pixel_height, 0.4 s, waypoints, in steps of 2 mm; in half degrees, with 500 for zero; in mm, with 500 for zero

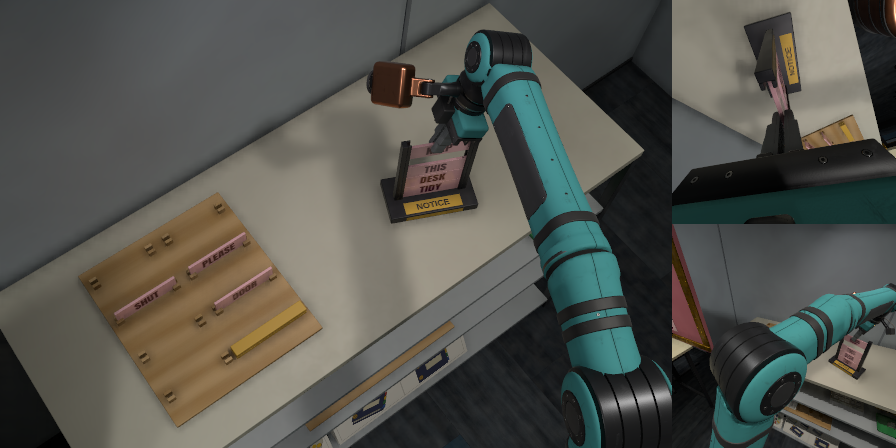R 202 1256 818, -30 95 -6, 21 0 -98, 4. Camera 2244, 2 89 46, 100 -2 0

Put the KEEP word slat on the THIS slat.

R435151481500500500524
